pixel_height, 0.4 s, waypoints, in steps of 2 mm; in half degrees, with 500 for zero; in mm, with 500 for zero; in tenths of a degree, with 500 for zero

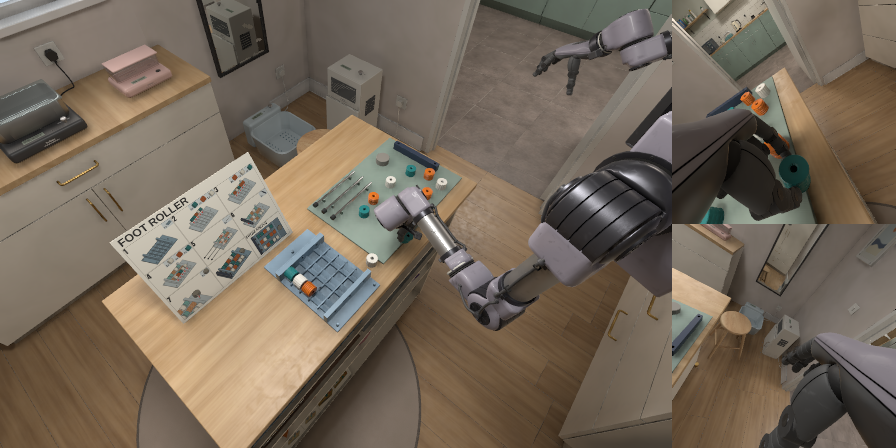R 658 637 986, 0 100 0, -50 0 86, 96, tips 15 -12 123, 26 105 124, 5 106 125, -16 106 122, -40 102 103. L 216 938 635, 1 100 -3, -56 -2 -83, 18, tips 15 -24 124, 22 -68 125, 5 -44 64, -12 -42 56, -28 -40 52. Base. Camera 1837, 0 81 58, 100 0 0

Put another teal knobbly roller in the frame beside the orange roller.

R553080600 L380228456527500528485t501489498i499511497m500500499r500500500l500500499 B500500500
